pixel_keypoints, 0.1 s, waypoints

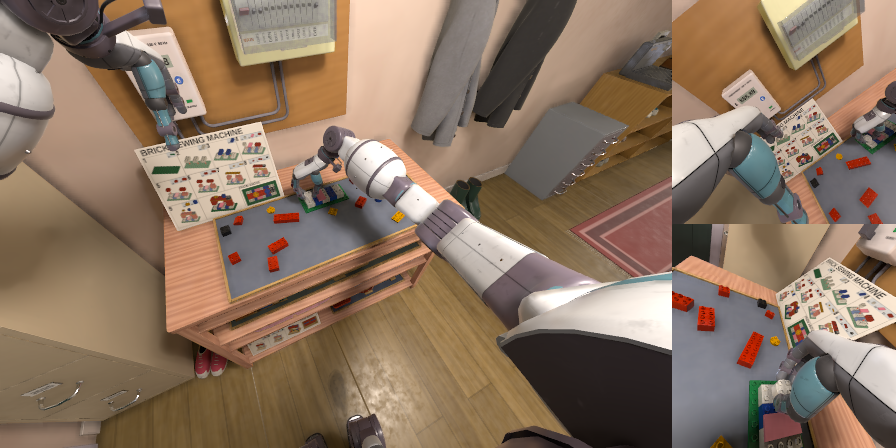R -109 -121 940, -2 64 77, -100 -5 3, 21, tips 21 37 153, 33 79 154, 8 79 154. L -324 -203 478, 0 62 78, 33 74 -59, 119, tips 22 14 152, 30 -130 154, 6 -130 154. Camera 1497, 0 -62 -78

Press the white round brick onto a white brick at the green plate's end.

R469418505475454504468453504t504532487i497482494m499484493 L299241499336374500340324499
